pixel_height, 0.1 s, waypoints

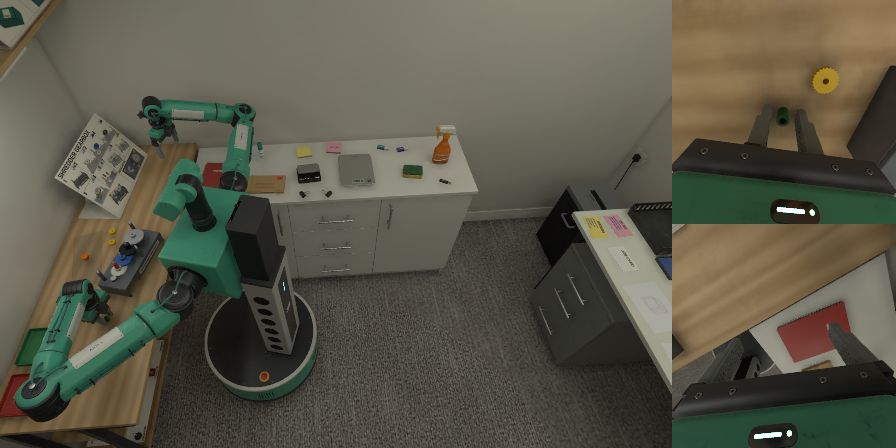R -751 1192 1361, -1 100 0, 28 0 96, 110. L -866 1390 636, 0 100 0, 19 0 98, 30. Base. Camera 1406, 0 79 61, 100 0 0

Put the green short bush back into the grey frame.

R168146215 L105317016501500500470 B500501500
